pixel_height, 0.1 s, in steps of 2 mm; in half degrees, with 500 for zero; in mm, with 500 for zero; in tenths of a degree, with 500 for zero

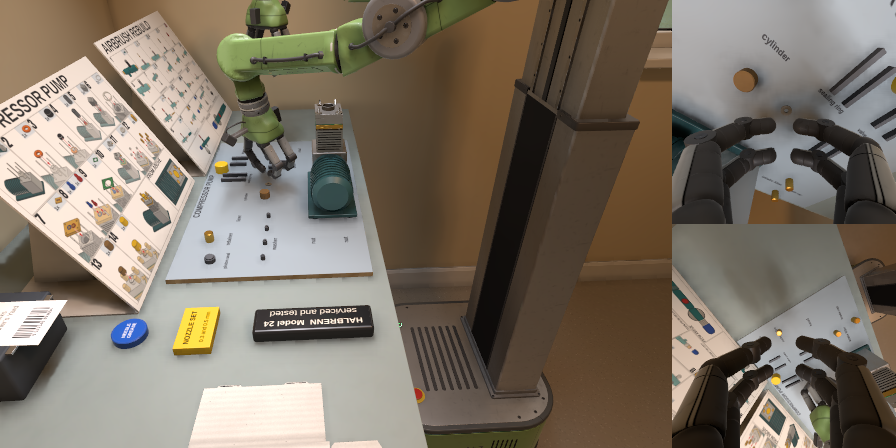R -158 269 1095, 0 100 0, 89 0 -45, 26, tips 18 -21 147, 18 21 147, -18 21 147, -18 -21 147. L -138 440 883, 15 98 14, -68 0 73, 16, tips 18 16 130, 18 -16 130, -18 -15 131, -18 15 131. Base. Camera 1278, 0 55 84, 100 0 0

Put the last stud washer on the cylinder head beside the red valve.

R270067505t500500499i500501500m500500500r500500500 L273174414500500500501t500500500i500500500m500500500r500500500
